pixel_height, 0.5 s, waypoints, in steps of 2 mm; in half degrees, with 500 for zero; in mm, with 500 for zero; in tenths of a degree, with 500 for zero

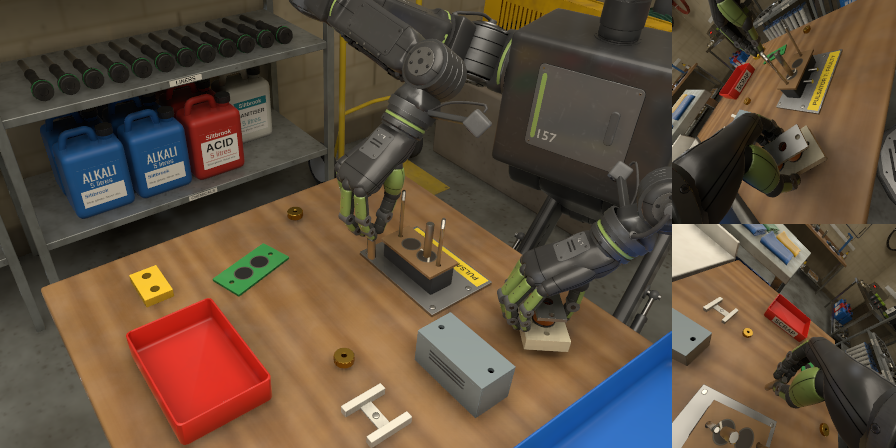R 50 503 669, 1 100 -1, -82 0 -57, 2, tips 16 36 124, 23 53 125, 6 55 126, -10 42 57, -22 42 52. L 275 585 593, 1 100 0, 100 -1 -8, 50, tips 15 -13 124, 21 -78 126, 4 -79 125, -12 -79 121, -28 -74 109. Base. Camera 1416, 0 60 80, 100 0 0

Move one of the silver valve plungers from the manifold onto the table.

R340269432499499500498t499511496i499498499m500491496r500500500l500500500 L539308417501500500485t501471494i499516497m500510498r500503499l500500500 B500500500
